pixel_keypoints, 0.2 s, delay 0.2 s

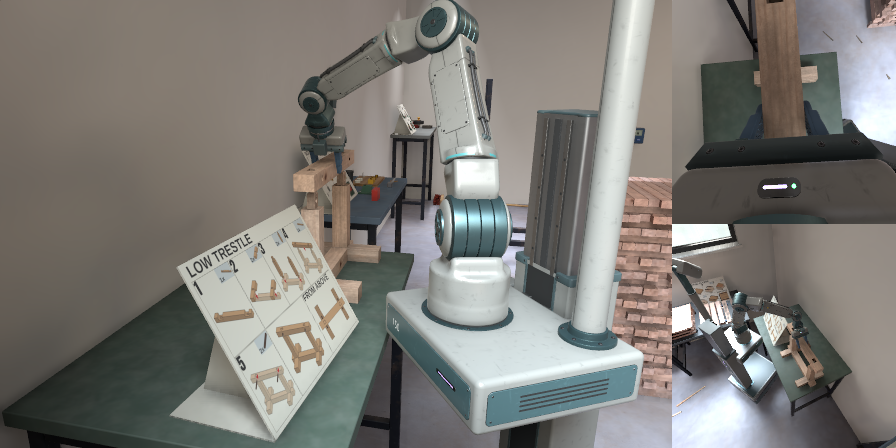R -21 -151 1374, 12 68 72, 97 7 -23, 50. Base. Camera 526, 0 -96 -27

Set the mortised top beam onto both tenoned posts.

R486365500481419499503420501 B500500500
